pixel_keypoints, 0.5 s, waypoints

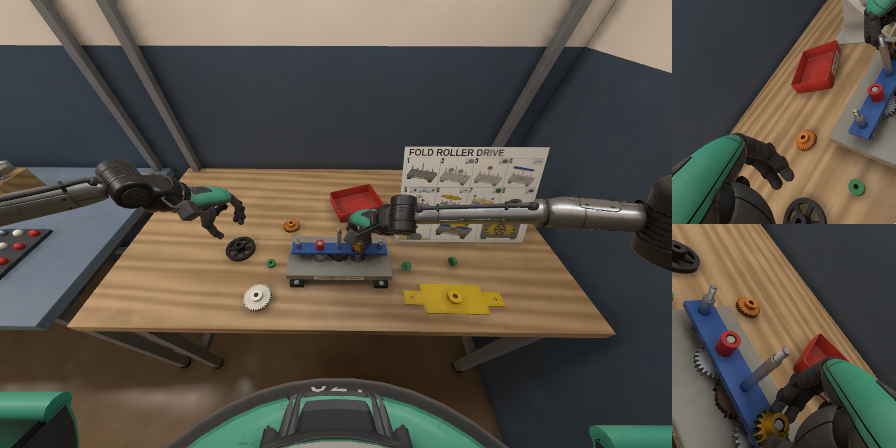R 64 51 621, 1 67 74, -47 -65 59, 17, tips 15 30 124, 24 63 125, 6 63 124, -10 40 63, -21 39 57. L -260 6 545, -1 67 75, -48 65 -59, 41, tips 15 -19 125, 24 -74 125, 6 -75 126, -10 -40 66, -22 -39 59. Base. Head 0 47. Camera 605, 0 -66 -75

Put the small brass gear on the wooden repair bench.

R526466459524520472520512458t502510498i499493498m500496499r500501495l500501496 L372444500382517496403489504t500501500i500501500m500501500r500500499l501500500 B500500500 E500499
